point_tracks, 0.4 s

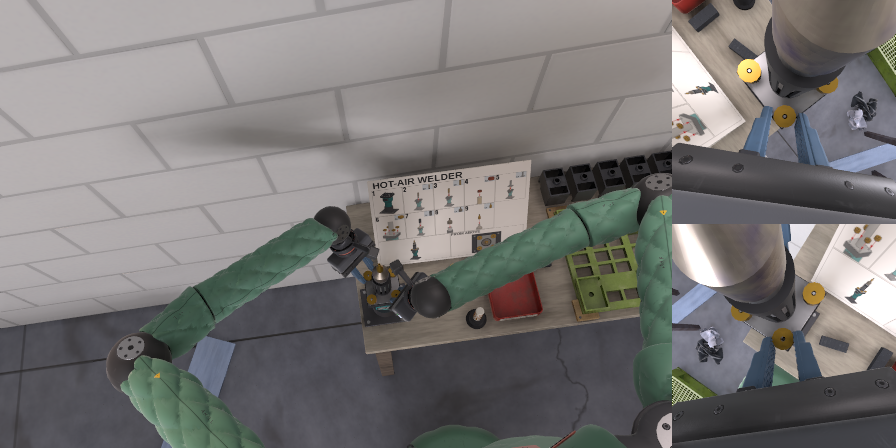R 155 177 1431, -23 11 97, 62 -75 23, 23. L 76 125 1470, 41 58 70, -68 71 -19, 28. Camera 1621, -11 -37 -92
0: (415.5, 295.7, 1.315)
1: (392.5, 301.9, 1.426)
2: (402.9, 288.2, 1.436)
10: (346.2, 245.9, 1.386)
11: (358.9, 279.3, 1.466)
12: (371.5, 265.4, 1.475)

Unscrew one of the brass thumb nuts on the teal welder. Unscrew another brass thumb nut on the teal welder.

0: (415.6, 295.7, 1.315)
1: (394.0, 300.1, 1.427)
2: (401.7, 289.9, 1.434)
10: (352.1, 241.6, 1.390)
11: (357.9, 276.8, 1.470)
12: (374.2, 267.2, 1.474)
